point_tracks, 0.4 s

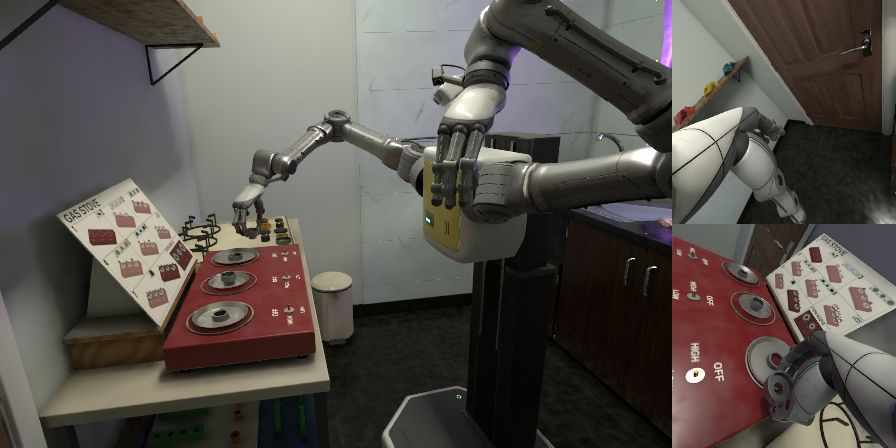R -275 18 1346, 5 95 29, -62 26 -74, 43, tips 14 20 134, 25 79 136, 7 80 135, -11 46 60. L 176 -52 600, 4 96 28, 53 -26 81, 104, tips 9 10 133, 25 -112 135, 6 -113 135, -11 -113 131. Base. Camera 535, -4 -96 -28
0: (246.7, 192.6, 1.310)
1: (258.1, 226.0, 1.369)
2: (243.2, 231.2, 1.322)
3: (0.014, 0.020, 0.134)
4: (0.025, 0.079, 0.136)
5: (0.007, 0.080, 0.135)
6: (-0.011, 0.046, 0.060)
10: (459.7, 101.3, 0.566)
11: (467.5, 179.7, 0.650)
12: (442.2, 196.1, 0.550)
13: (0.009, 0.010, 0.133)
14: (0.025, -0.112, 0.135)
15: (0.006, -0.113, 0.135)
16: (-0.011, -0.113, 0.131)
base: (0.000, 0.000, 0.000)

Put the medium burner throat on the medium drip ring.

0: (240.0, 197.8, 1.209)
1: (250.4, 234.4, 1.262)
2: (238.2, 238.9, 1.225)
3: (0.015, 0.035, 0.131)
4: (0.025, 0.072, 0.135)
5: (0.007, 0.072, 0.134)
10: (459.7, 101.1, 0.566)
11: (467.4, 179.5, 0.650)
12: (442.1, 195.9, 0.550)
